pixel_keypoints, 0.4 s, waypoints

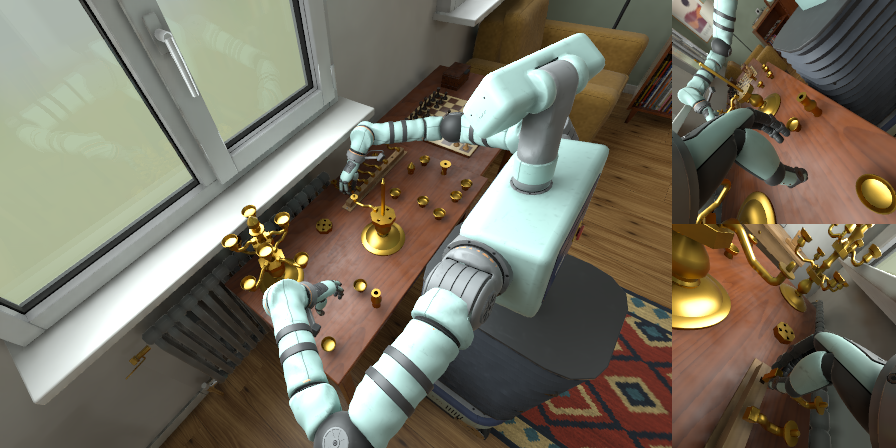R 53 -119 1157, 13 63 77, -74 58 -35, 7, tips 12 29 105, 20 48 106, 5 48 105. L -15 208 842, 12 61 78, -65 65 -41, 48, tips 12 -9 104, 20 -70 105, 6 -69 105. Base. Camera 909, -11 -61 -79

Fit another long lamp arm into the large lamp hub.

R521391361524432375523437375t503523490i498488495m499489494 L487585500486629502500605498i500500499m500500500 B500500500
